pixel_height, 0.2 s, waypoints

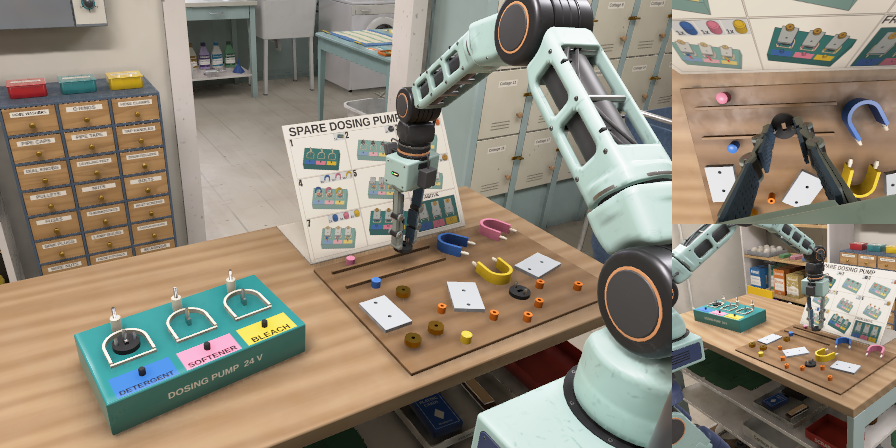R 160 560 1023, -1 100 0, 74 0 67, 32. Base. Camera 635, 1 46 89, 100 -3 0

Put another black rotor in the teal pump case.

R387226111499501500496
